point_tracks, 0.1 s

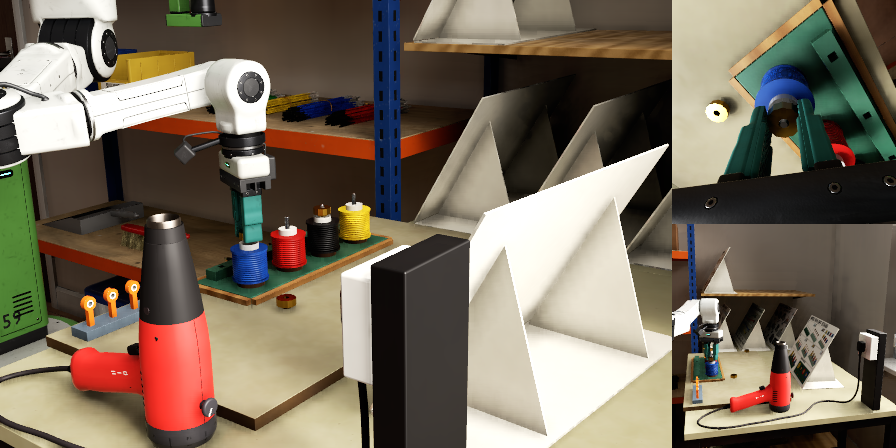R -135 11 1304, 4 96 28, -44 -24 87, 26. Base. Camera 484, -3 -96 -28
0: (242.1, 153.6, 1.270)
1: (252.7, 233.8, 1.283)
2: (242.3, 226.5, 1.324)
base: (0.000, 0.000, 0.000)

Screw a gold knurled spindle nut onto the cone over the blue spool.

0: (241.9, 153.9, 1.269)
1: (245.8, 232.2, 1.294)
2: (247.8, 228.4, 1.313)
